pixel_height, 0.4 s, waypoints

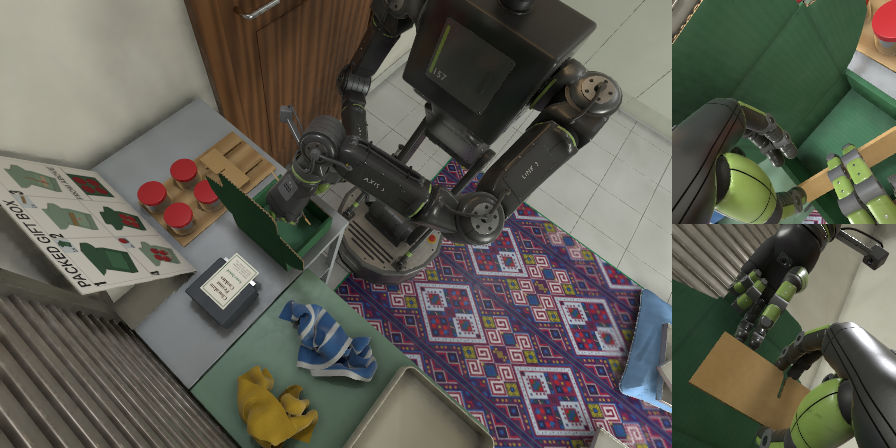R -34 724 381, -80 23 -55, -19 -97 -13, 53, tips 15 12 124, 24 80 125, 6 80 125, -10 41 61, -22 40 55. L -28 667 328, 21 97 15, 80 -26 54, 26, tips 15 -26 124, 24 -68 125, 6 -68 125, -10 -40 66, -22 -39 60. Base. Camera 872, 9 91 40, 100 -10 0

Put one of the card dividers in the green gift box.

R291195149500500500485t501505500i500498500m500498500r500500500l500500500 L294206204500500500499t500500500i500500501m500501500r500500500l501500500
